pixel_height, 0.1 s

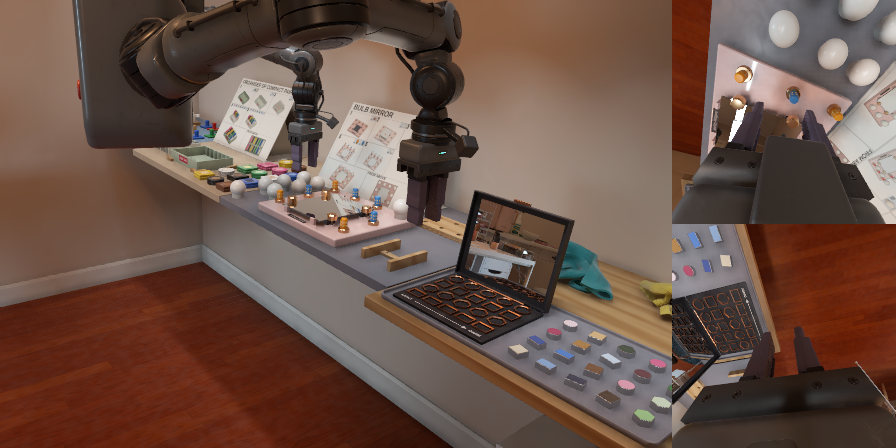R 158 301 916, 0 100 0, -80 0 -60, 30. L -71 415 1677, 0 100 0, 62 0 78, 56. Base. Camera 543, 2 33 94, 100 -5 0

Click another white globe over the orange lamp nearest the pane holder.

R423213242500500500500 L289161127500499500500 B500500500
